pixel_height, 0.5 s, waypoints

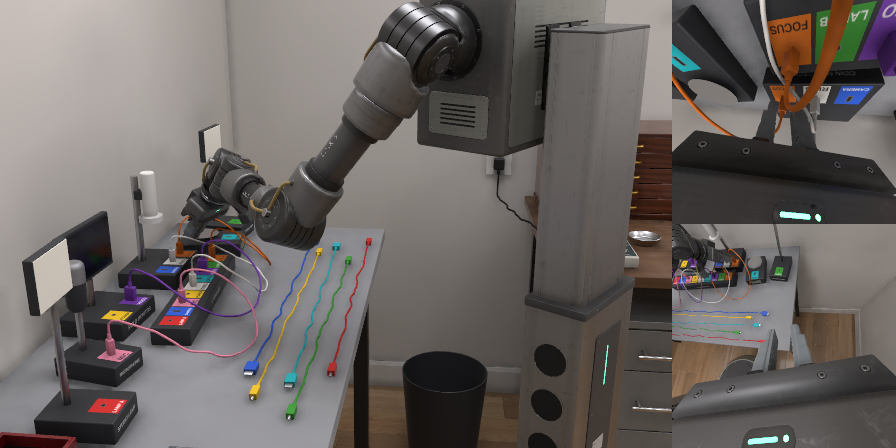R 139 280 1919, -70 71 -9, -13 0 99, 20. L -337 544 1606, -51 82 27, -47 0 -88, 20. Base. Camera 625, 0 31 95, 100 2 0

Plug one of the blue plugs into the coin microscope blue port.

R392095345 L205195183509499517500 B500500500
